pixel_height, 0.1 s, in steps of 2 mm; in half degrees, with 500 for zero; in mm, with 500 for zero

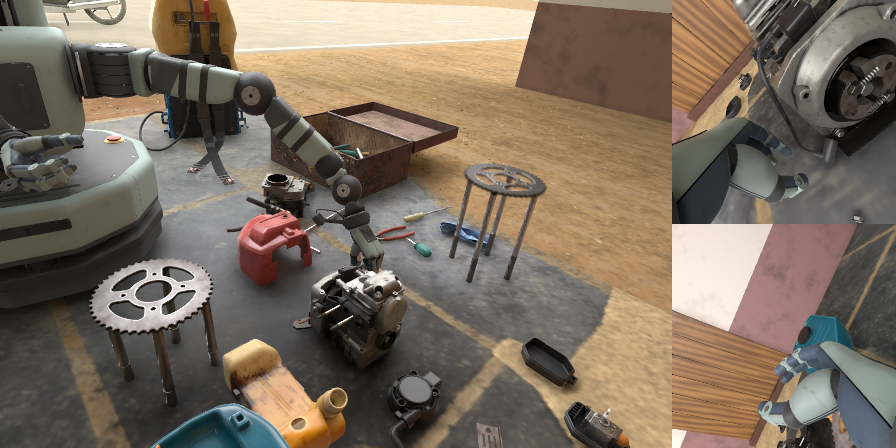R -345 224 529, 96 -29 0, 11 37 -92, 34, tips 13 16 105, 19 63 105, 6 62 105, -9 34 55. L 98 589 770, -7 99 -7, -71 0 70, 15, tips 13 -20 104, 13 -59 105, 5 -37 62, -8 -34 56. Camera 646, 3 51 86, 100 -6 0

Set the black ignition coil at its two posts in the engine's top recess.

R068152211500500500499t500499500i500500500m500500500r500500499 L366281024500500500499t500499500i500500500m500500501r500500501
